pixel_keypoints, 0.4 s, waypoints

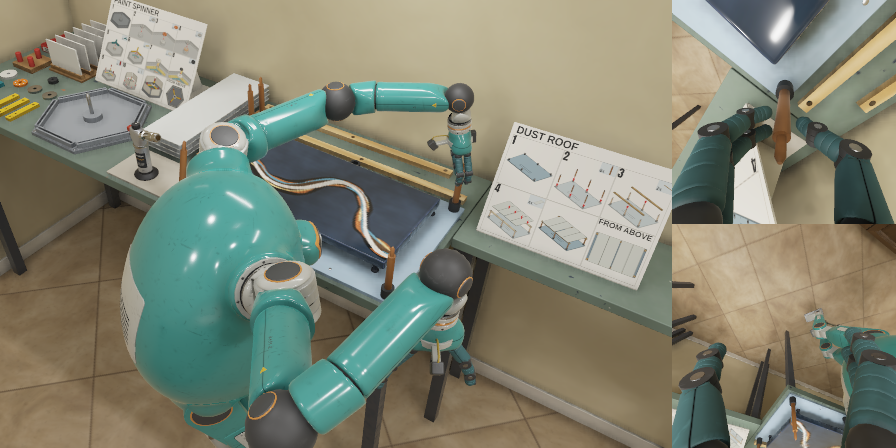R 144 247 1045, -3 76 65, -100 -3 -1, 126, tips 0 -75 146, 12 74 147, -12 74 147. L 330 -129 1719, 13 75 64, -11 -63 77, 26, tips 0 22 146, 12 -21 147, -12 -21 146. Base. Camera 2000, 3 -76 -65

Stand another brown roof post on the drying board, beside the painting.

R597654500i500500500m500499500 L623358490621406492626424489t500500500i500499500m500500500 B500500500
